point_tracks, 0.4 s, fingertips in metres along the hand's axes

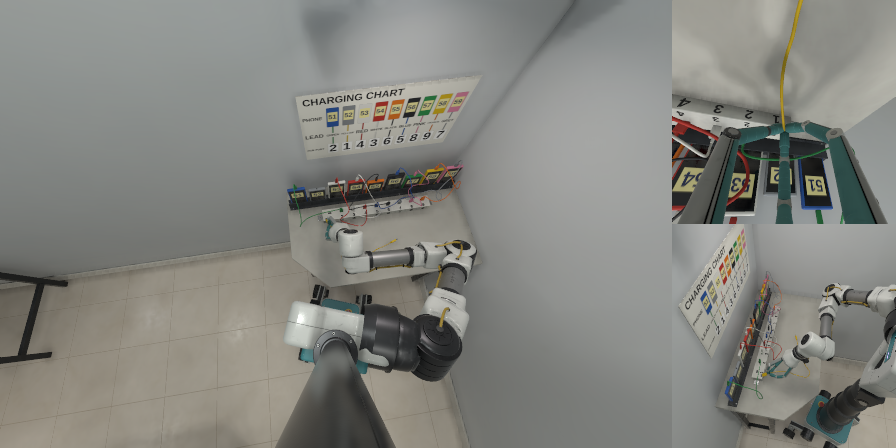R -22 6 1084, -24 -18 95, -96 -9 -26, 1, tips 0 -5 200, 6 5 200, -6 5 201. Base. Camera 1078, 0 -36 -93
0: (336.8, 230.1, 0.970)
1: (332.1, 224.6, 1.087)
2: (327.5, 224.2, 1.082)
3 thumb: (0.000, -0.005, 0.200)
4 index: (0.006, 0.005, 0.200)
5 middle: (-0.006, 0.005, 0.201)
base: (0.000, 0.000, 0.000)

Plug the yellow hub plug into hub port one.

0: (336.3, 229.0, 0.967)
1: (333.1, 224.7, 1.086)
2: (326.8, 223.9, 1.079)
3 thumb: (0.000, 0.009, 0.195)
4 index: (-0.009, -0.006, 0.193)
5 middle: (0.010, -0.006, 0.193)
